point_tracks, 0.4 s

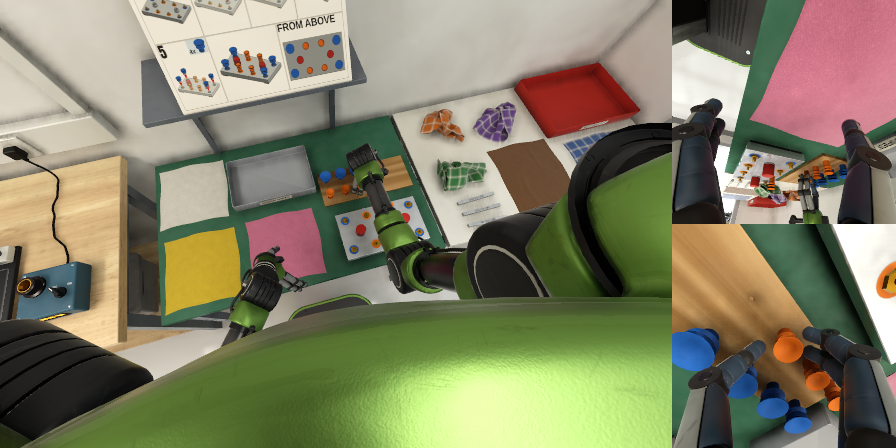R 91 -147 1013, -3 44 90, -30 85 -43, 40, tips 0 -29 146, 12 28 147, -12 28 146. L -149 137 856, 28 15 95, -58 -76 29, 126, tips 0 75 145, 12 -74 147, -12 -74 147. Base. Head -15 69. Camera 1730, 0 -36 -93
0: (363.1, 163.0, 0.905)
1: (361.4, 177.2, 1.026)
2: (357.2, 189.9, 1.000)
3: (0.000, -0.029, 0.146)
4: (0.012, 0.028, 0.147)
5: (-0.012, 0.028, 0.146)
10: (268.1, 266.4, 0.742)
11: (275.8, 248.1, 0.878)
12: (300.2, 285.7, 0.835)
13: (0.000, 0.075, 0.145)
14: (0.012, -0.074, 0.147)
15: (-0.012, -0.074, 0.147)
base: (0.000, 0.000, 0.000)
head: (-0.260, 1.199)

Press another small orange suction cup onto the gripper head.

0: (363.1, 163.0, 0.906)
1: (361.0, 178.4, 1.024)
2: (357.6, 188.7, 1.003)
3: (0.000, -0.022, 0.146)
4: (0.012, 0.022, 0.147)
5: (-0.012, 0.023, 0.146)
10: (268.1, 266.4, 0.743)
11: (275.8, 248.1, 0.878)
12: (300.2, 285.7, 0.835)
